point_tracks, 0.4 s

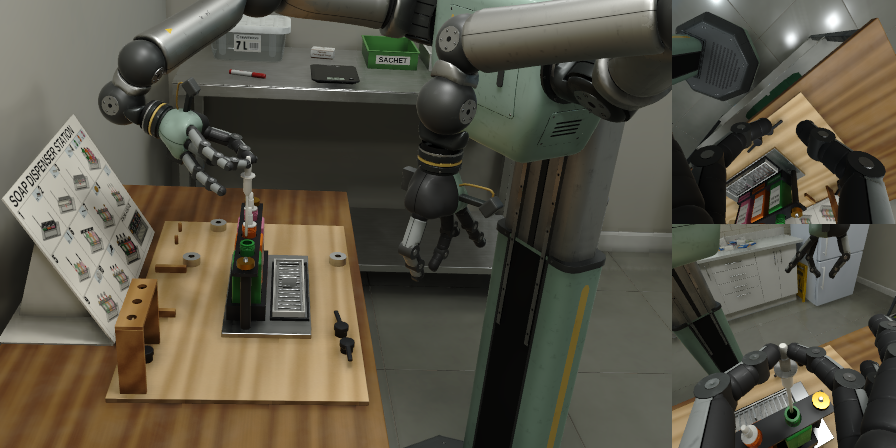R -151 -105 1260, 89 43 -14, -33 41 -85, 4, tips 0 -12 145, 23 79 144, 0 9 146, -23 79 144. L 128 57 1089, -6 90 43, -67 28 -69, 21, tips 0 20 145, 23 -102 129, 0 -19 147, -23 -103 129. Base. Camera 764, 6 -90 -43
0: (179.2, 128.7, 1.277)
1: (245.8, 156.2, 1.270)
2: (239.5, 161.1, 1.250)
3: (0.000, -0.012, 0.145)
4: (0.023, 0.079, 0.144)
5: (0.000, 0.009, 0.146)
6: (-0.023, 0.079, 0.144)
10: (435.4, 184.9, 1.038)
11: (416.9, 267.9, 1.075)
12: (434.1, 258.5, 1.104)
13: (0.000, 0.020, 0.145)
14: (0.023, -0.102, 0.129)
15: (0.000, -0.019, 0.147)
16: (-0.023, -0.103, 0.129)
base: (0.000, 0.000, 0.000)

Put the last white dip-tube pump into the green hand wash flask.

0: (179.7, 143.9, 1.290)
1: (245.2, 170.9, 1.281)
2: (240.0, 175.2, 1.264)
3: (0.000, -0.007, 0.143)
5: (0.000, 0.001, 0.143)
6: (-0.023, 0.080, 0.144)
10: (435.3, 185.0, 1.038)
11: (416.8, 268.0, 1.075)
12: (434.0, 258.6, 1.104)
14: (0.023, -0.103, 0.129)
